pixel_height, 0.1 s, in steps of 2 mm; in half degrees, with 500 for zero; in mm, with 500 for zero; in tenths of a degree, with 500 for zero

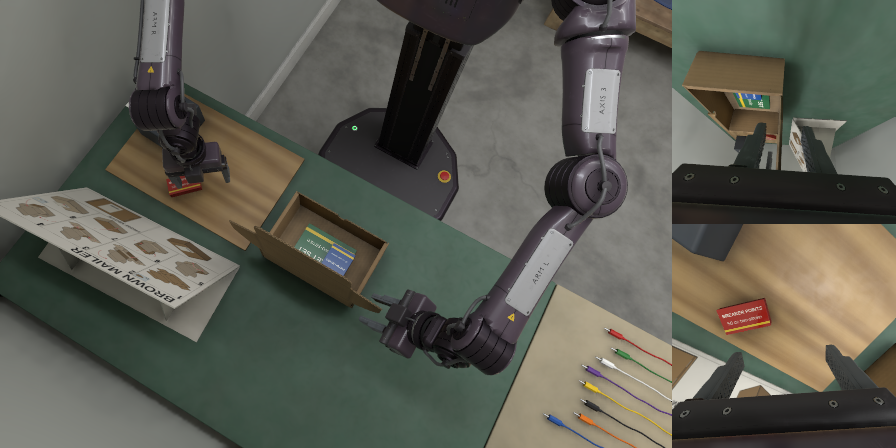R -260 1068 437, 0 100 -5, 99 1 15, 95. L 105 1017 144, -61 71 36, -51 0 -86, 40. Base. Camera 1974, 3 95 30, 100 -3 0

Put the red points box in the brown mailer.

R182172450504489500500 L371309478 B500500500
